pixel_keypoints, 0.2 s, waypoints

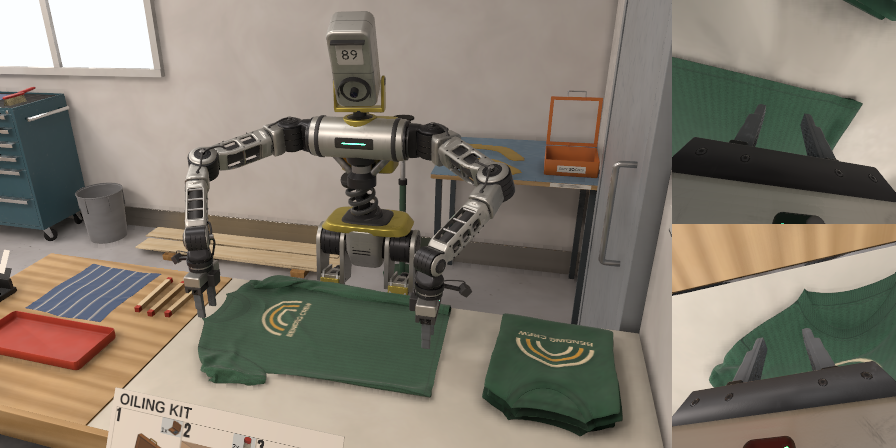R -354 228 1628, 4 92 40, 29 -39 87, 51. L 226 277 1462, 4 91 41, -29 40 -87, 50. Base. Camera 1729, -4 -91 -40

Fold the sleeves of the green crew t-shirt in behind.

R367573501 L593612500590687500594662500 B500500500
